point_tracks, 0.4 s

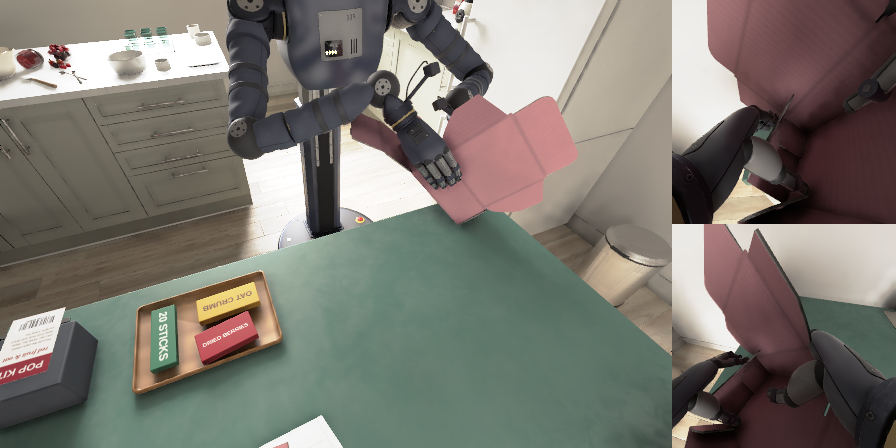R 245 -126 716, 54 48 69, 31 65 -69, 58, tips 16 13 125, 21 87 125, 4 85 125, -12 83 122, -27 82 111. L 321 -100 812, -26 91 31, -59 -41 70, 96, tips 18 13 123, 17 -110 122, 3 -107 125, -13 -107 122, -28 -104 102. Base. Camera 1419, 0 -72 -70
0: (425.2, 131.3, 0.633)
1: (434.2, 158.5, 0.743)
2: (453.2, 176.9, 0.689)
3: (0.016, 0.013, 0.125)
4: (0.021, 0.087, 0.125)
5: (0.004, 0.085, 0.125)
6: (-0.012, 0.083, 0.122)
7: (-0.027, 0.082, 0.111)
10: (479.1, 137.3, 0.775)
11: (441.5, 177.1, 0.853)
12: (480.8, 191.6, 0.772)
13: (0.018, 0.013, 0.123)
14: (0.017, -0.110, 0.122)
15: (0.003, -0.107, 0.125)
16: (-0.013, -0.107, 0.122)
17: (-0.028, -0.104, 0.102)
base: (0.000, 0.000, 0.000)

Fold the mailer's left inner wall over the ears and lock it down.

0: (428.8, 133.0, 0.634)
1: (439.3, 162.3, 0.737)
2: (453.9, 175.5, 0.697)
3: (0.015, 0.019, 0.124)
4: (0.021, 0.079, 0.125)
5: (0.004, 0.084, 0.124)
7: (-0.027, 0.085, 0.109)
10: (479.2, 138.8, 0.776)
11: (442.3, 178.2, 0.853)
12: (478.5, 192.6, 0.775)
13: (0.014, 0.014, 0.122)
14: (0.029, -0.090, 0.128)
15: (0.005, -0.106, 0.126)
16: (-0.012, -0.107, 0.122)
base: (0.000, 0.000, 0.001)
